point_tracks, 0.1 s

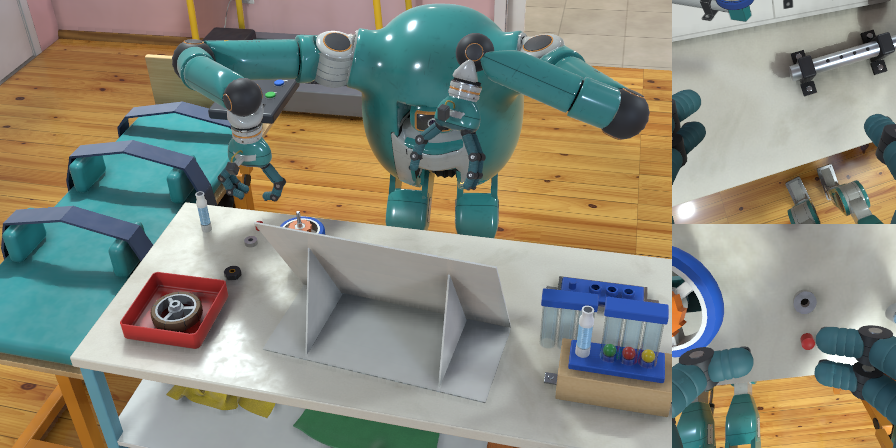R -167 -54 1788, 4 80 60, -94 -17 29, 36, tips 0 -27 130, 12 26 130, -12 26 131. L 206 -99 1676, -23 95 21, -80 -31 51, 108, tips 0 63 145, 12 -62 147, -12 -62 146. Base. Camera 1128, -8 -80 -59
0: (248.1, 147.2, 1.716)
1: (266.6, 198.9, 1.780)
2: (241.7, 194.4, 1.796)
3: (0.000, -0.027, 0.130)
4: (0.012, 0.026, 0.130)
5: (-0.012, 0.026, 0.131)
10: (458.0, 111.0, 1.650)
11: (413.6, 162.4, 1.709)
12: (470.9, 181.1, 1.643)
13: (0.000, 0.063, 0.145)
14: (0.012, -0.062, 0.147)
15: (-0.012, -0.062, 0.146)
base: (0.000, 0.000, 0.000)

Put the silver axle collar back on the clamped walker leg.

0: (240.5, 162.4, 1.752)
1: (258.3, 211.8, 1.819)
2: (234.2, 208.2, 1.832)
3: (0.000, -0.028, 0.130)
4: (0.012, 0.024, 0.130)
5: (-0.012, 0.025, 0.131)
10: (458.0, 111.0, 1.650)
11: (413.5, 162.5, 1.708)
12: (470.9, 181.2, 1.643)
14: (0.012, -0.062, 0.146)
